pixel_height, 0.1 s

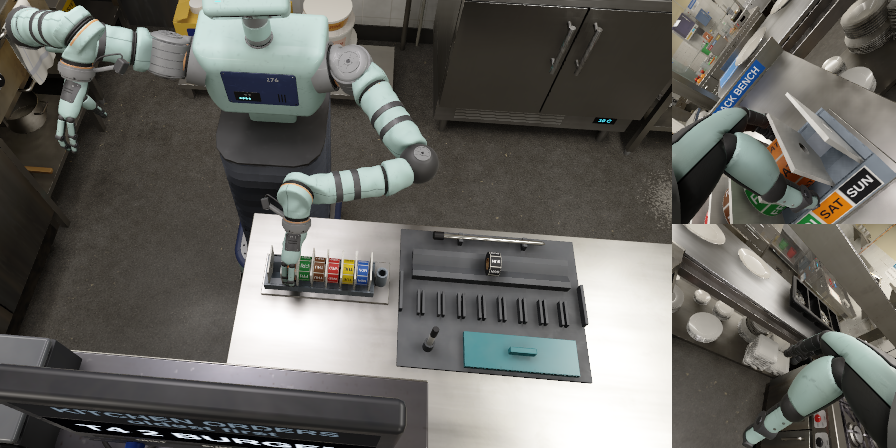R -509 886 731, 0 100 0, -45 0 -89, 81, tips 13 -10 103, 18 89 104, 3 90 105. L -103 1186 564, 0 100 0, 8 0 100, 68, tips 13 1 105, 20 -79 105, 6 -79 105. Base. Camera 1249, 0 87 50, 100 0 0

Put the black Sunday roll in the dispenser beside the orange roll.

R087130363500500500500 L290262086500500500501t500500500i500500500m500500500 B500500500
